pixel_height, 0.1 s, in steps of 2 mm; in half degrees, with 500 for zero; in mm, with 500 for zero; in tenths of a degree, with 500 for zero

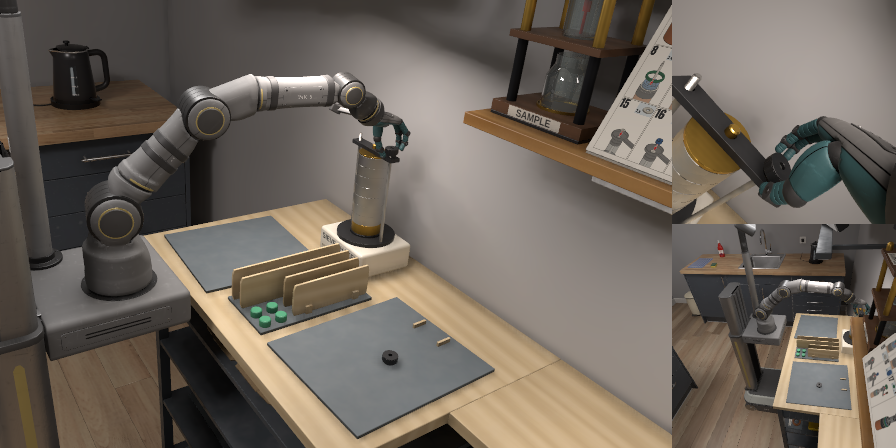R 171 492 1429, 23 97 11, 79 -25 55, 38, tips 13 14 104, 20 64 106, 6 64 105. Base. Camera 1663, 4 44 90, 100 -8 0

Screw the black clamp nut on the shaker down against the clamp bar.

R391147587488445492500t499500500i500500500m500500500
